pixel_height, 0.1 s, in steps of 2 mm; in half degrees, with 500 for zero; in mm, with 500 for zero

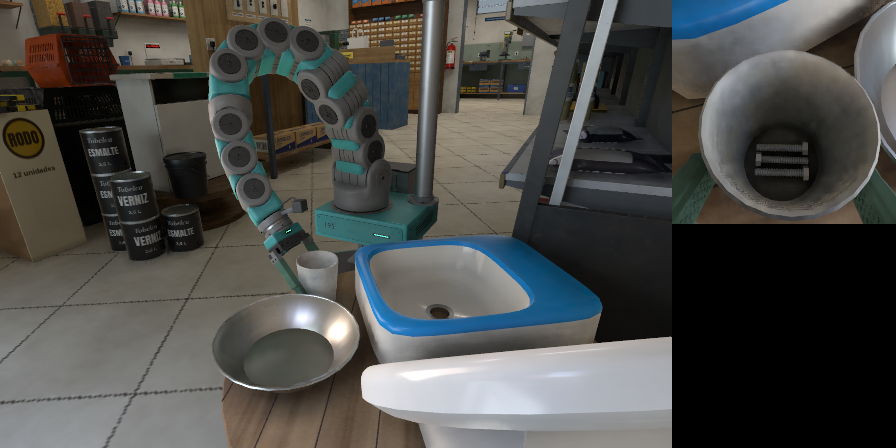R -48 407 675, 55 74 -38, -56 0 -83, 80. Camera 775, -1 37 93, 100 3 0

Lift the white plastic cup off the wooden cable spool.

R318287183500500500500
